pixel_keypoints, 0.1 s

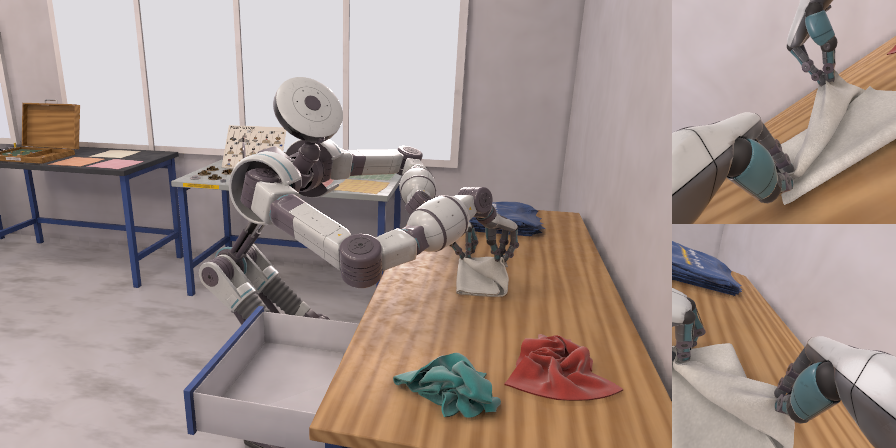R 547 102 1846, 10 93 34, 93 -21 31, 0, tips 22 47 154, 30 63 155, 7 63 154. L 482 110 2060, 33 92 22, -91 25 33, 0, tips 21 -44 153, 31 -64 155, 5 -63 153. Base. Camera 1587, 0 -95 -31

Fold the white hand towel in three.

R662494499659545500664543499t504537484i498476488m500489494 L619498500t505464484i497526488m501509494 B500500500
